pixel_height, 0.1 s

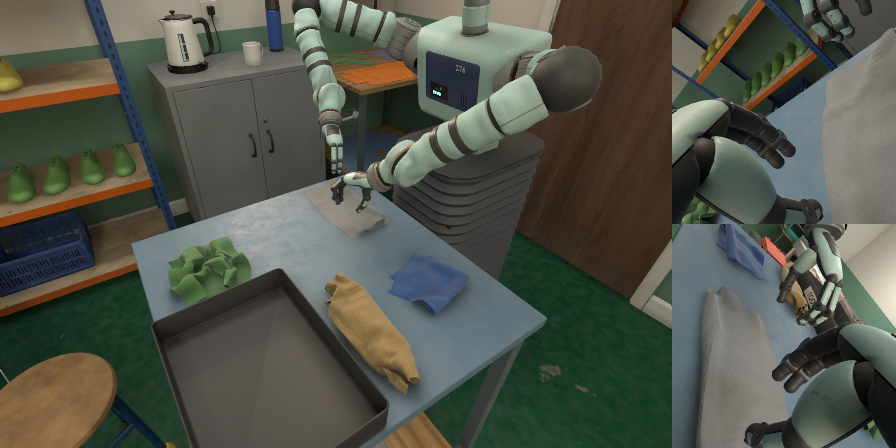R -3 502 923, 0 97 -24, 6 -24 -97, 38, tips 13 14 104, 18 65 106, 3 65 105. L 28 503 743, -21 97 11, 84 24 -49, 38, tips 13 -14 104, 18 -65 105, 4 -65 105. Base. Camera 576, -1 60 80, 100 1 0

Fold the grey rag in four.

R340170070507486501501t500500500m500500500 L343201071497514494501t500500500 B500500500
